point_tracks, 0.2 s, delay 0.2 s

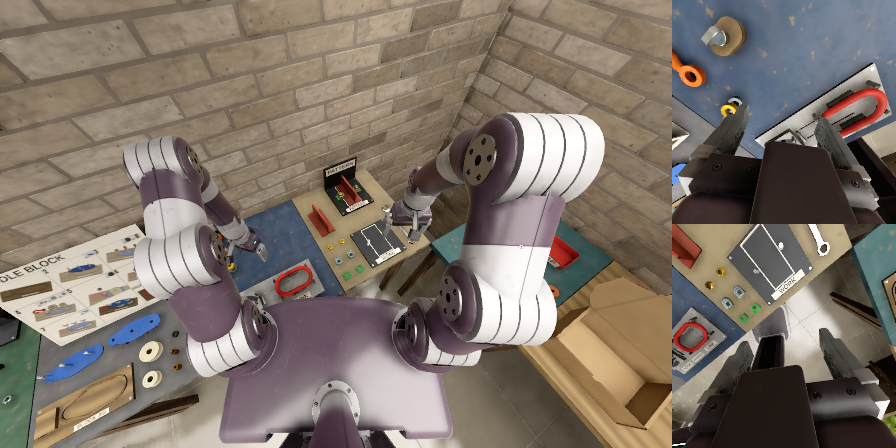R 202 24 693, 0 53 85, 100 -1 1, 94. L -306 106 821, 2 54 84, 95 26 -19, 94. Base. Camera 885, 0 -53 -85
0: (411.6, 207.9, 0.591)
1: (381.9, 231.1, 0.692)
2: (418.7, 230.6, 0.693)
10: (239.2, 235.7, 0.720)
11: (265.3, 256.5, 0.810)
12: (238.1, 247.5, 0.832)
base: (0.000, 0.000, 0.000)

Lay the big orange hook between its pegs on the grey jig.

0: (411.4, 207.8, 0.591)
1: (381.8, 231.0, 0.692)
2: (418.5, 230.5, 0.694)
10: (216.5, 225.4, 0.749)
11: (246.2, 240.7, 0.852)
12: (215.6, 243.8, 0.847)
